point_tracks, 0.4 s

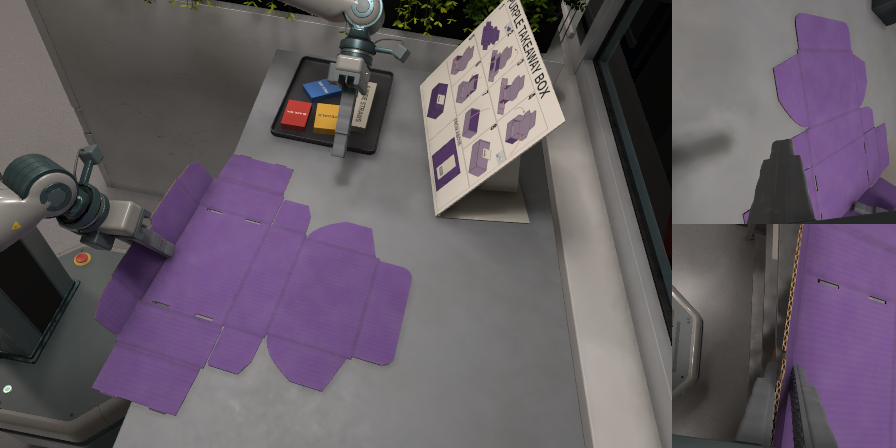R -312 44 889, 31 37 88, 93 6 -36, 15. L 6 -140 957, -18 97 14, -16 11 -98, 0. Base. Camera 1565, 7 -61 -79
0: (113.3, 223.1, 0.784)
1: (152.7, 247.1, 0.895)
2: (168.4, 248.5, 0.883)
10: (349.8, 86.9, 0.940)
11: (337.3, 149.8, 0.947)
12: (339.0, 150.2, 0.966)
base: (0.000, 0.000, 0.000)

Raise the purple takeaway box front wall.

0: (138.2, 226.8, 0.771)
1: (158.4, 245.7, 0.886)
2: (172.8, 249.8, 0.883)
10: (349.9, 86.9, 0.941)
11: (337.4, 149.7, 0.947)
12: (339.1, 150.1, 0.967)
